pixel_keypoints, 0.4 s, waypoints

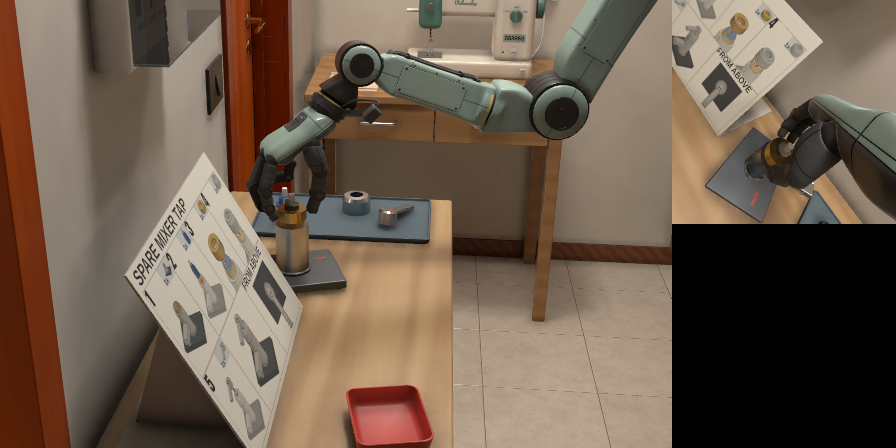R -74 -30 1684, 0 92 40, -95 13 -29, 50, tips 20 21 149, 31 91 150, 8 91 150, -13 48 79. Base. Camera 790, 0 -91 -41

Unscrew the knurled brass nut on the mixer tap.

R454372500474475491436471510t500500500i500500500m500500500r500500500 B500500500
